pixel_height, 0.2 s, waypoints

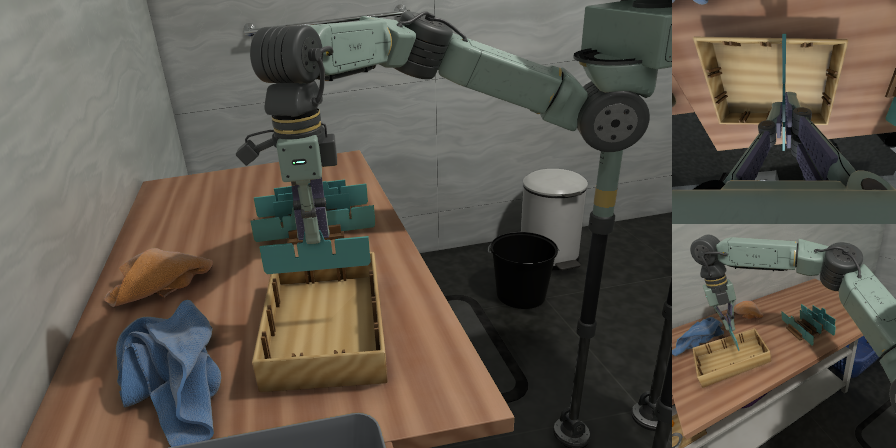R -70 359 700, 1 100 0, 0 0 100, 3. Camera 517, -5 45 89, 99 10 0

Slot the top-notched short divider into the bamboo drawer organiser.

R313252140500500500497
